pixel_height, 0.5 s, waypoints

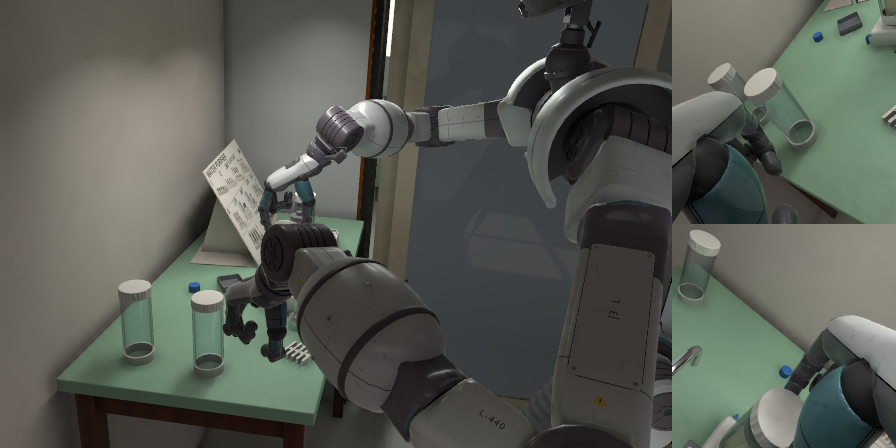R -91 459 1231, 1 100 0, -100 1 -4, 37, tips 21 19 153, 21 98 154, 9 55 79. L -105 528 810, 0 100 0, 74 0 -67, 18, tips 24 -31 133, 25 -86 136, 9 -54 93. Base. Camera 663, 2 34 94, 100 -6 0

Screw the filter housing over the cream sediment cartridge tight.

R283223205497410500501t499498500i500500500m500498509 L253350134500500500501t500500500i500501499m500500500 B500500500
